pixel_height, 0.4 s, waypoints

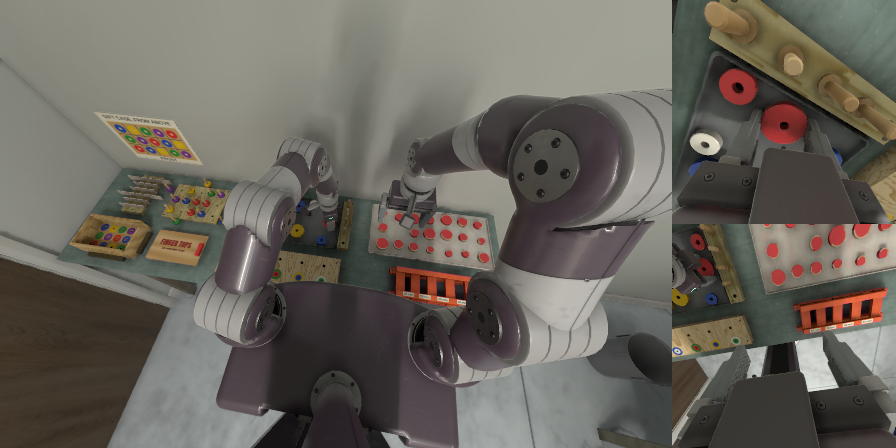R 168 555 316, 0 100 0, 99 0 -16, 94. L -27 858 476, 0 100 -1, 21 -1 -98, 54. Base. Camera 874, 0 88 48, 100 0 0

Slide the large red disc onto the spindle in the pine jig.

R400218319500500500500 L327218034501499500490 B500500500
